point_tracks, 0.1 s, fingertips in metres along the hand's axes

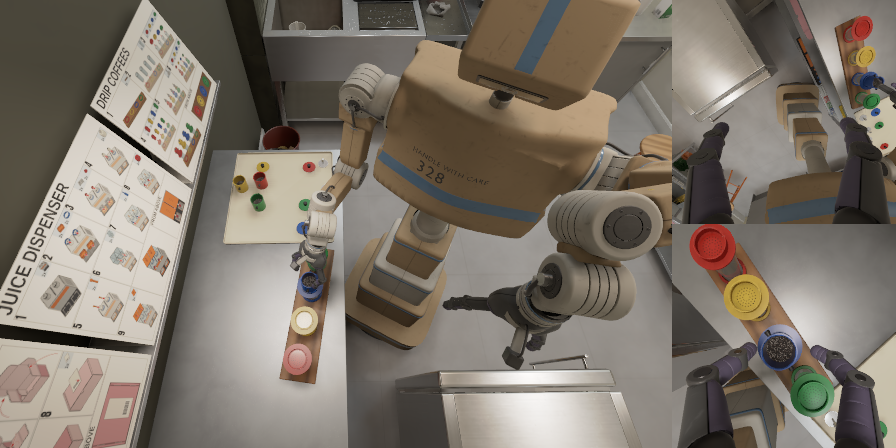R -92 160 974, -24 67 71, -72 -61 33, 63, tips 0 -40 146, 0 39 147. L 271 177 558, 0 46 89, -88 -42 22, 126, tips 0 75 146, 0 -74 147. Base. Camera 1134, 0 -46 -89
0: (312.3, 251.4, 0.890)
1: (314.4, 284.1, 0.961)
2: (295.6, 266.2, 0.988)
3 thumb: (0.000, -0.040, 0.146)
4 index: (0.000, 0.039, 0.147)
10: (525.3, 308.3, 0.451)
11: (449.1, 304.1, 0.574)
12: (531.5, 344.4, 0.542)
13 thumb: (0.000, 0.075, 0.146)
14 index: (0.000, -0.074, 0.147)
base: (0.000, 0.000, 0.000)

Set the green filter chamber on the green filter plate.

0: (300.6, 247.1, 0.881)
1: (300.9, 280.8, 0.950)
2: (283.8, 261.2, 0.979)
4 index: (0.000, 0.040, 0.147)
10: (526.0, 308.6, 0.451)
11: (449.6, 304.4, 0.573)
12: (532.0, 344.8, 0.542)
